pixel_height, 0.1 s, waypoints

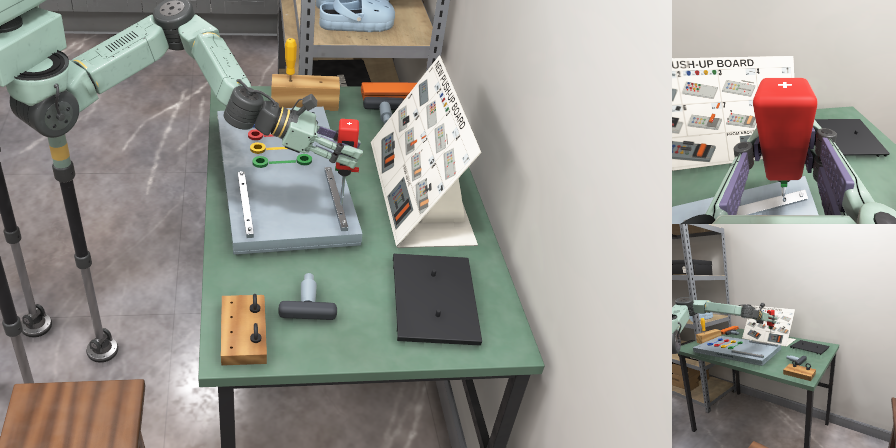R 92 968 1406, 94 35 -4, -4 0 -100, 41. Base. Camera 1197, 4 64 77, 100 -6 0

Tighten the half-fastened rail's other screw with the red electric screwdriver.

R353162220500501500491 B501500500
